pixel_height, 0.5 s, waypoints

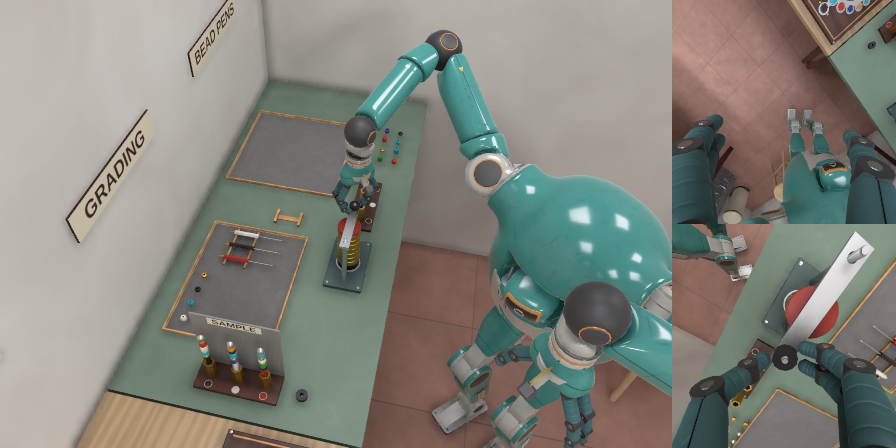R 65 1033 976, 0 100 0, -92 0 -39, 30, tips 0 -24 145, 12 23 147, -12 23 147. L 308 777 345, 0 100 0, -54 0 84, 126, tips 0 75 145, 12 -74 147, -12 -74 147. Base. Camera 1222, 1 75 66, 100 -2 0

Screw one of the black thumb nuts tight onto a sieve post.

R354202189501380499499t500500500i500500500m500500500 L537397444
